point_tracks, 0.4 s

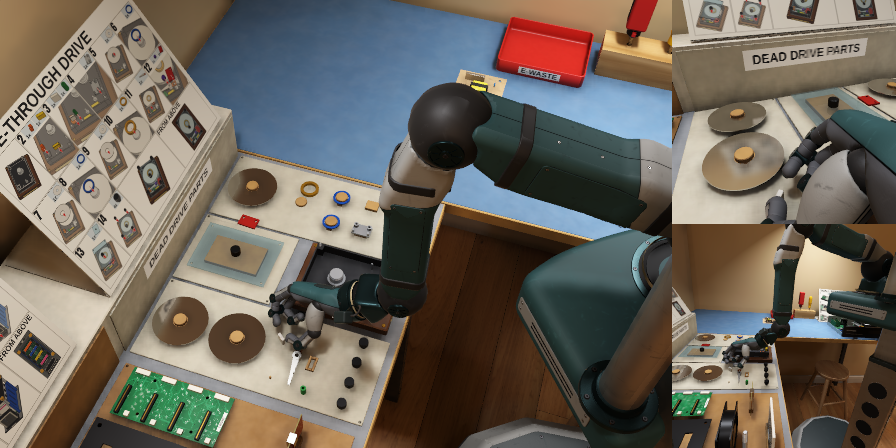R -92 183 1288, -57 75 33, -58 -65 50, 12, tips 17 28 107, 18 66 108, 6 43 74. Base. Camera 1145, 0 -62 -79
0: (320.5, 280.5, 1.249)
1: (284.8, 340.4, 1.280)
2: (274.5, 326.6, 1.296)
3: (0.017, 0.028, 0.107)
4: (0.018, 0.066, 0.108)
5: (0.006, 0.043, 0.074)
base: (0.000, 0.000, 0.000)

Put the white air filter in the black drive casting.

0: (308.2, 278.3, 1.231)
1: (286.6, 339.1, 1.281)
2: (273.7, 326.8, 1.293)
